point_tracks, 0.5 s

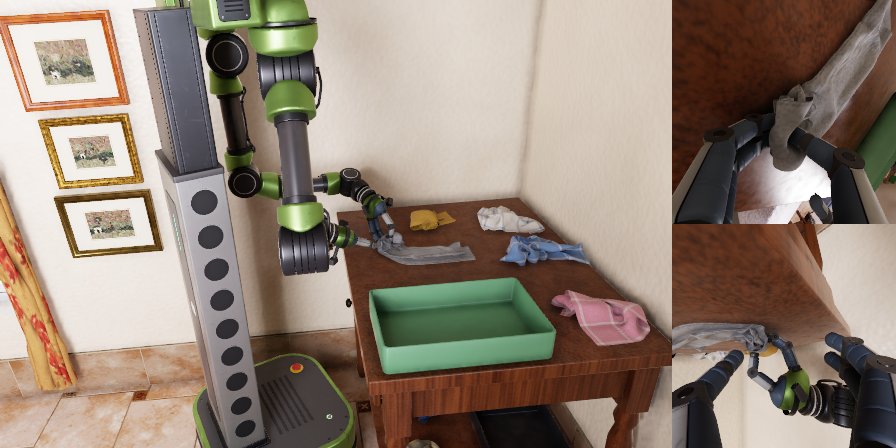R 63 55 1529, 43 17 89, -87 -17 46, 89, tips 0 -54 146, 12 52 147, -12 53 147. L 166 53 1607, 38 92 -2, 50 -23 -84, 3, tips 0 9 142, 12 -11 144, -12 -12 144. Base. Camera 1542, -5 -90 -43
0: (339.1, 235.3, 1.423)
1: (372.2, 244.7, 1.504)
2: (340.0, 237.8, 1.554)
3: (0.000, -0.054, 0.146)
4: (0.012, 0.052, 0.147)
5: (-0.012, 0.053, 0.147)
10: (372.6, 204.8, 1.609)
11: (389.2, 238.9, 1.597)
12: (385.0, 240.3, 1.616)
13: (0.000, 0.009, 0.142)
14: (0.012, -0.011, 0.144)
15: (-0.012, -0.012, 0.144)
base: (0.000, 0.000, 0.000)

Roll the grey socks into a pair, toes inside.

0: (339.1, 235.3, 1.423)
1: (372.3, 244.7, 1.504)
2: (340.0, 237.8, 1.554)
4: (0.012, 0.053, 0.147)
10: (369.3, 200.3, 1.623)
11: (383.3, 235.1, 1.617)
12: (380.1, 235.8, 1.635)
13: (0.000, -0.014, 0.129)
14: (0.012, 0.008, 0.135)
15: (-0.012, 0.008, 0.136)
